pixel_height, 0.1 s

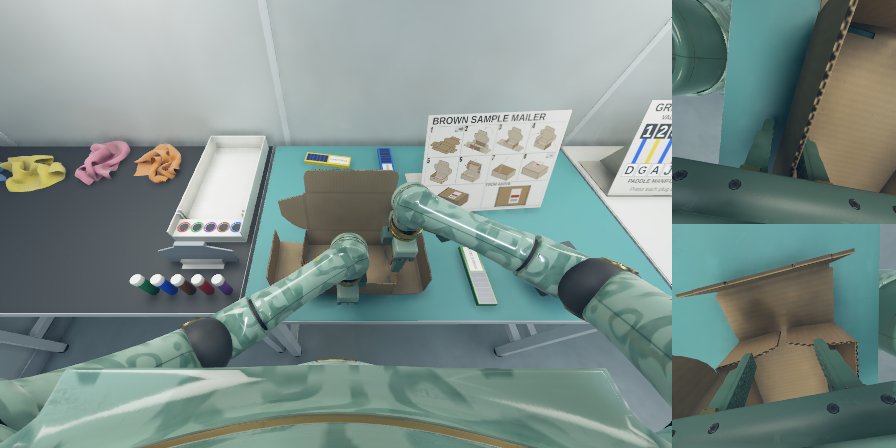R 151 582 312, 0 100 2, -1 2 -100, 67. L 26 652 235, 0 100 0, -1 0 100, 24. Base. Head 0 55. Camera 667, 0 82 57, 100 0 0

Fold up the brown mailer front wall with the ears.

R392255077499500500501 L345291012500500500501 B500500500 E500500
